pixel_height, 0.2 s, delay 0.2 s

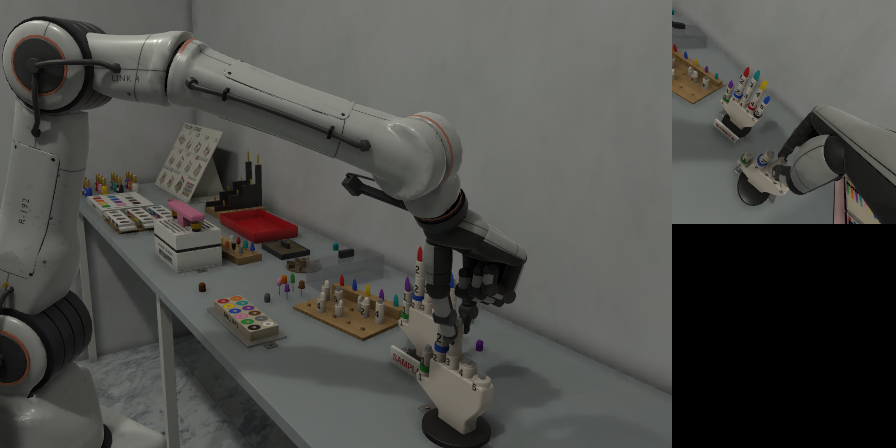R 176 345 751, 1 100 2, 74 -3 67, 1, tips 21 51 176, 22 84 178, 9 64 89, -15 61 80, -31 59 72. Base. Camera 508, 0 26 97, 100 -2 0

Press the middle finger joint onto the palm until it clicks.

R456324161500500501503t500499500i499503500m500500500r500500500l501500500 B500500500
